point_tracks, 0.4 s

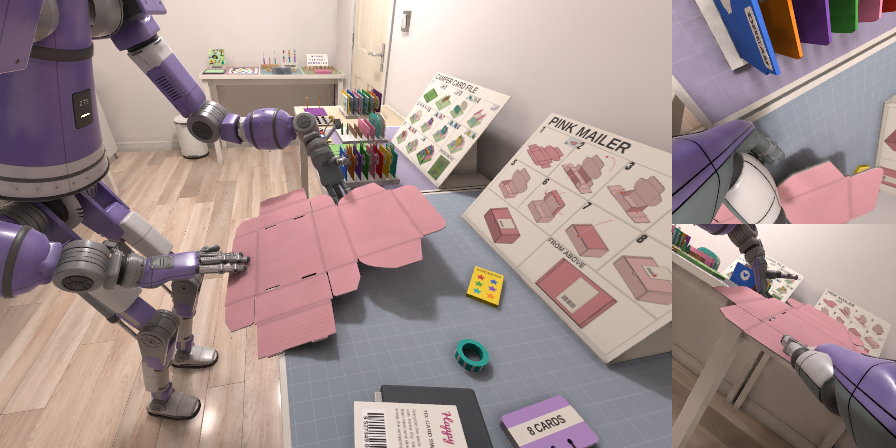R -282 134 677, 33 63 71, 87 -49 4, 28, tips 56 104 74, 26 141 100, 4 153 102, -18 145 98. L 32 -104 784, 43 45 -79, -17 -81 -56, 96, tips 15 12 123, 21 -101 126, 4 -105 126, -13 -106 121. Base. Camera 1214, 3 -83 -56
0: (167.7, 253.4, 0.592)
1: (196.7, 289.5, 0.676)
2: (216.3, 278.5, 0.678)
3: (0.056, 0.104, 0.074)
4: (0.026, 0.141, 0.100)
5: (0.004, 0.153, 0.102)
6: (-0.018, 0.145, 0.098)
10: (328.1, 167.6, 0.878)
11: (344.1, 160.9, 0.752)
12: (350.9, 201.4, 0.816)
13: (0.015, 0.012, 0.123)
14: (0.021, -0.101, 0.126)
15: (0.004, -0.105, 0.126)
16: (-0.013, -0.106, 0.121)
base: (0.000, 0.000, 0.000)

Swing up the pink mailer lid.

0: (173.9, 245.5, 0.586)
1: (202.2, 283.0, 0.670)
2: (222.0, 271.9, 0.672)
4: (0.026, 0.144, 0.096)
6: (-0.017, 0.142, 0.101)
10: (333.3, 172.0, 0.853)
11: (350.2, 165.9, 0.726)
12: (356.8, 207.4, 0.791)
14: (0.021, -0.105, 0.124)
15: (0.004, -0.106, 0.125)
16: (-0.013, -0.107, 0.122)
